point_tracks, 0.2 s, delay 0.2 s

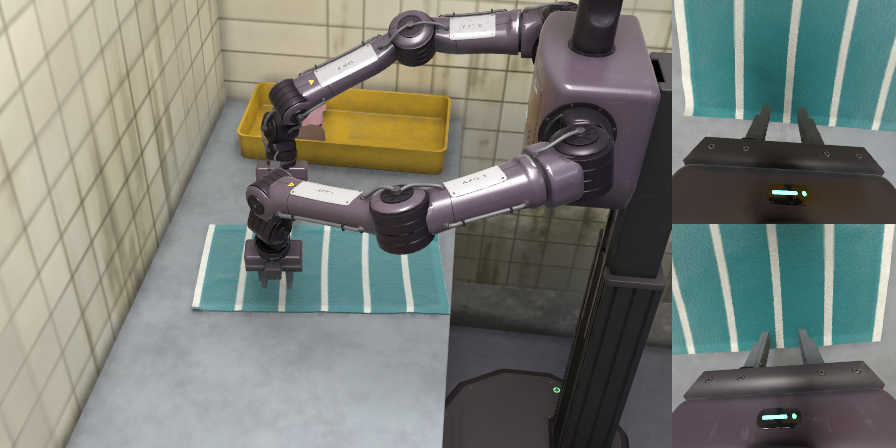R -119 -22 1916, 0 91 41, -100 0 1, 41. L -121 117 1745, 0 58 81, 100 1 -1, 40. Base. Camera 1266, 0 -77 -64
0: (280.8, 163.1, 1.867)
1: (295.6, 213.4, 1.916)
2: (268.6, 213.3, 1.917)
10: (272.3, 247.7, 1.648)
11: (290.5, 280.6, 1.745)
12: (261.4, 280.3, 1.746)
base: (0.000, 0.000, 0.000)

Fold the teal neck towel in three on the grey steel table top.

0: (281.6, 177.8, 1.894)
1: (296.3, 227.0, 1.943)
2: (269.6, 226.8, 1.944)
10: (272.9, 263.4, 1.674)
11: (290.8, 294.9, 1.771)
12: (262.1, 294.7, 1.772)
